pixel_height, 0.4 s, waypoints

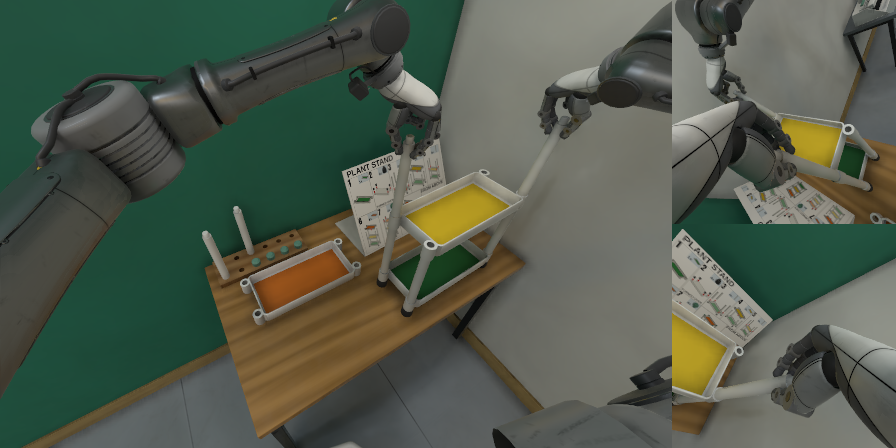R 477 292 574, 34 93 13, -32 -1 95, 13, tips 16 35 133, 27 64 135, 6 65 135, -11 47 61. L 140 295 498, 1 98 17, -100 0 7, 12, tips 16 -36 134, 26 -63 135, 6 -67 135, -12 -46 60. Base. Head -15 45. Camera 774, 0 71 70, 100 0 0

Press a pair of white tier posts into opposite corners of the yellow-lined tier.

R559127484500500500487t505532487i496483493m500484493r500499500 L407146484500500500488t504468486i497514494m500515494r500500500 B500500500
